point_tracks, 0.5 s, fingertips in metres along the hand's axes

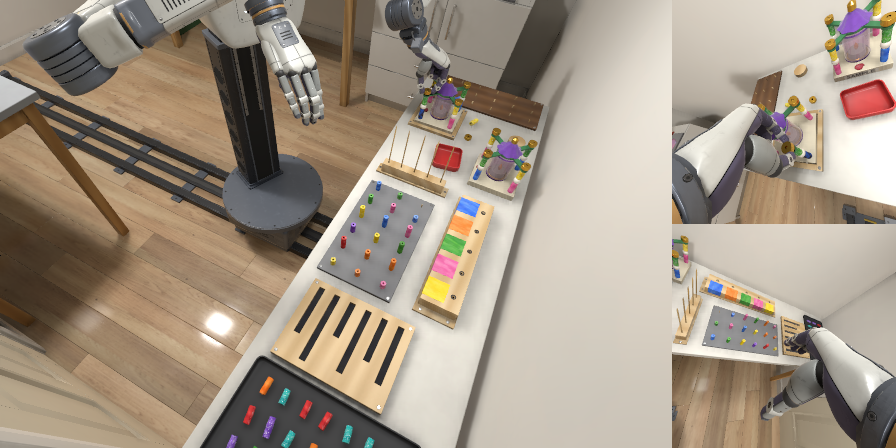R -70 -242 696, -4 58 81, 61 66 -44, 96, tips 15 -12 123, 21 106 124, 4 106 125, -13 107 122, -28 104 102. L 260 -380 1019, -4 59 81, -100 2 -6, 7, tips 15 -31 124, 16 -62 125, 6 -45 63, -10 -43 56, -22 -41 51. Base. Camera 1517, 4 -58 -81
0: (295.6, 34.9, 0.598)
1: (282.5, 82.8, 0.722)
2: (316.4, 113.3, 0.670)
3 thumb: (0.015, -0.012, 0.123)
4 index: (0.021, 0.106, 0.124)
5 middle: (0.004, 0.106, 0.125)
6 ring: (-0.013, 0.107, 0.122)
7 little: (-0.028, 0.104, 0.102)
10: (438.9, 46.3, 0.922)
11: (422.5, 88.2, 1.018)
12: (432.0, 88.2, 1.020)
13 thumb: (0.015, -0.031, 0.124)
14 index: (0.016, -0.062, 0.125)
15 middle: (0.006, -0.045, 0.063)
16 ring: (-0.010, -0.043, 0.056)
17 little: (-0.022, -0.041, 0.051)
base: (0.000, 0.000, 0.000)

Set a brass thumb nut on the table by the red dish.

0: (295.7, 35.0, 0.599)
1: (282.6, 82.8, 0.722)
2: (316.6, 113.3, 0.671)
10: (439.2, 46.2, 0.921)
11: (425.0, 89.2, 1.014)
12: (429.7, 86.6, 1.022)
13 thumb: (0.017, -0.045, 0.120)
14 index: (0.017, -0.050, 0.121)
15 middle: (0.006, -0.045, 0.062)
17 little: (-0.021, -0.041, 0.052)
